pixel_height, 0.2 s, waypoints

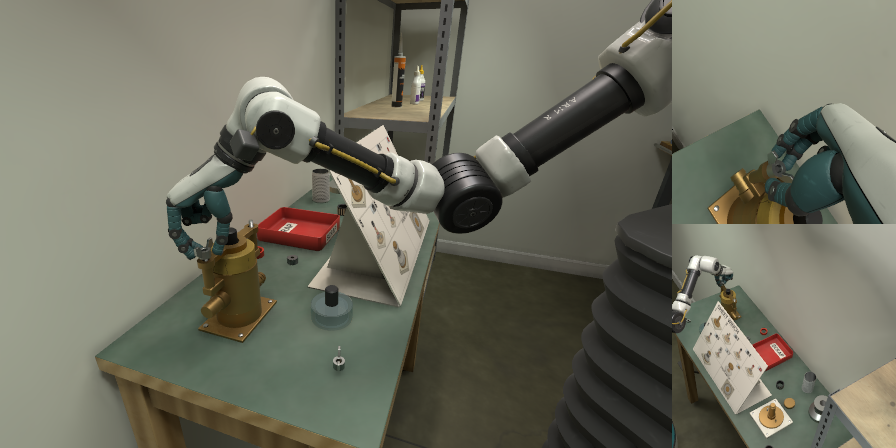R -195 259 486, 0 100 0, -99 0 -10, 18, tips 15 28 125, 23 64 126, 6 58 126, -10 40 66, -22 39 60. Base. Camera 434, 0 41 91, 100 -1 0

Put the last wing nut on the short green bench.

R203246174500499500482t500508500i500489500m500500499r500501499l500500500 B500499500
